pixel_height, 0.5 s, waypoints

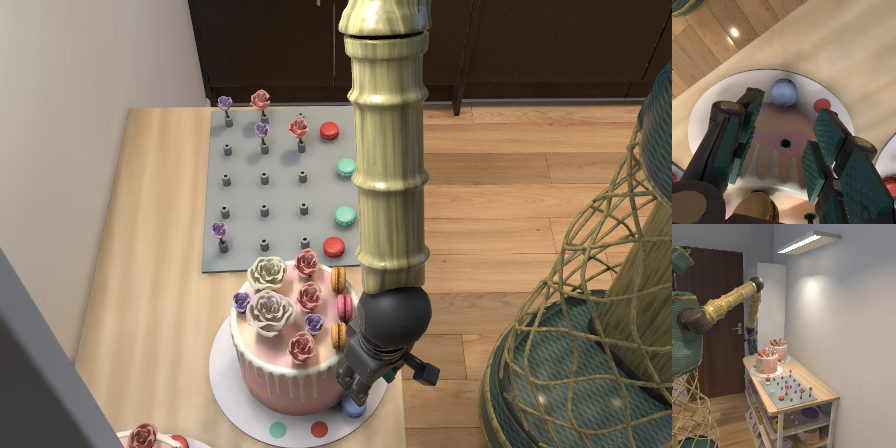R 44 1014 481, -10 99 11, -76 -1 -65, 44. Camera 1169, 0 80 60, 100 0 0

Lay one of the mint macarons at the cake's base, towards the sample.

R374313246500525499505
